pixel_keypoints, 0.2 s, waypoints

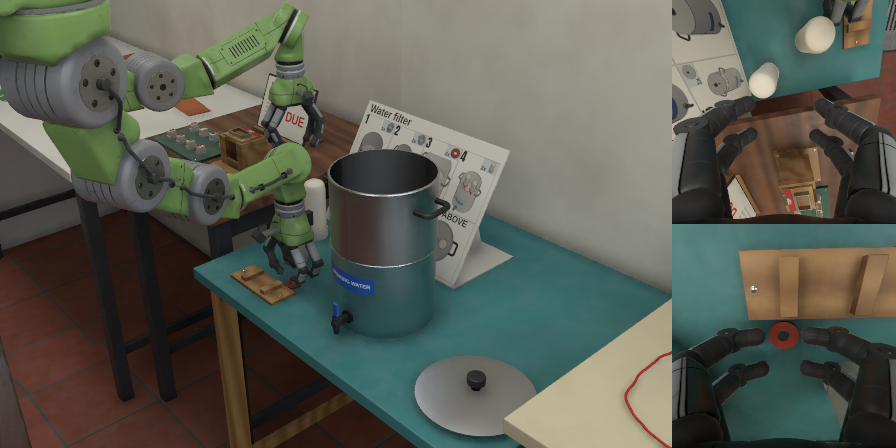R -87 107 1631, 3 88 48, -65 -35 68, 30, tips 19 -23 130, 18 23 131, -18 23 131, -18 -23 131. L -91 -179 1703, 3 88 47, -89 23 -39, 57, tips 18 37 146, 18 -36 146, -18 -37 147, -18 36 146. Base. Camera 886, -3 -88 -47

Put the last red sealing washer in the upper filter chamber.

R456507505466588506453575503i500500500m500499500r500500500 L455297500442381501473371499t500500500i500500500m500500500r500500500 B499500500
